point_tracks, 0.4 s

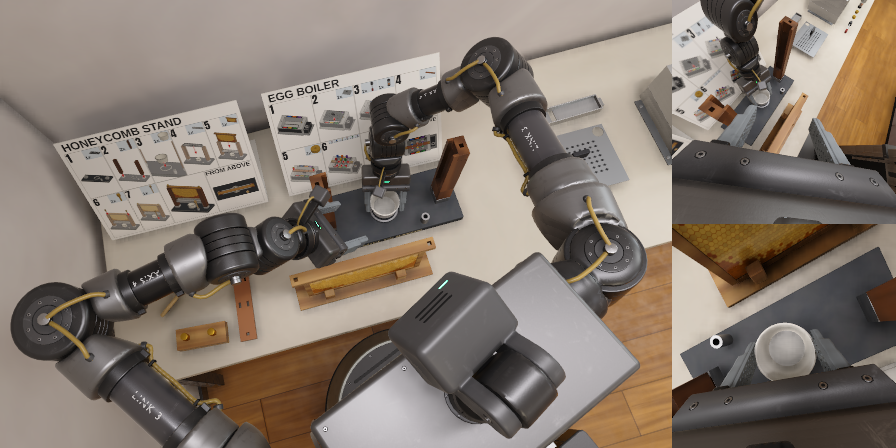R 121 -46 1294, 5 65 76, -100 3 4, 72. L 20 0 959, 59 -16 79, 59 76 -29, 74. Base. Camera 1284, -5 -32 -95
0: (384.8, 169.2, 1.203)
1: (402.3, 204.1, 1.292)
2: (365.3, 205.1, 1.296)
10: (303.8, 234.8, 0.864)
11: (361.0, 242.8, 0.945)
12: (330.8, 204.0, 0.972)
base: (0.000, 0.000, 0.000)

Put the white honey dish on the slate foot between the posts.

0: (384.7, 171.2, 1.214)
1: (400.1, 205.7, 1.303)
2: (367.3, 206.6, 1.306)
10: (304.0, 234.9, 0.864)
11: (361.2, 242.8, 0.945)
12: (330.9, 204.0, 0.972)
